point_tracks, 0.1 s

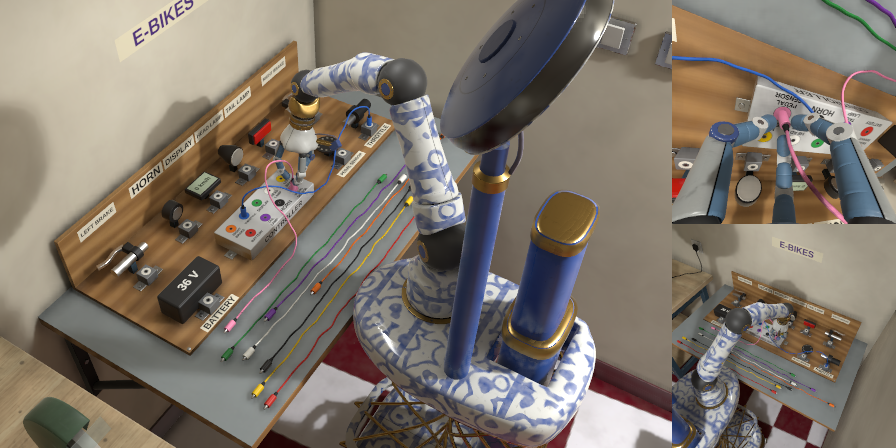R -104 -119 1916, -15 78 60, -66 38 -65, 20, tips 0 -18 146, 15 9 146, -15 9 146. Base. Camera 1387, -1 -69 -72
0: (299.0, 133.9, 1.843)
1: (298.7, 172.4, 1.928)
2: (287.6, 177.7, 1.903)
3: (0.000, -0.018, 0.146)
4: (0.015, 0.009, 0.146)
5: (-0.015, 0.009, 0.146)
base: (0.000, 0.000, 0.000)

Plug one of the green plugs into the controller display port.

0: (303.6, 116.7, 1.810)
1: (305.2, 155.1, 1.900)
2: (293.5, 161.5, 1.874)
3: (0.000, -0.019, 0.146)
4: (0.017, 0.009, 0.147)
5: (-0.016, 0.010, 0.146)
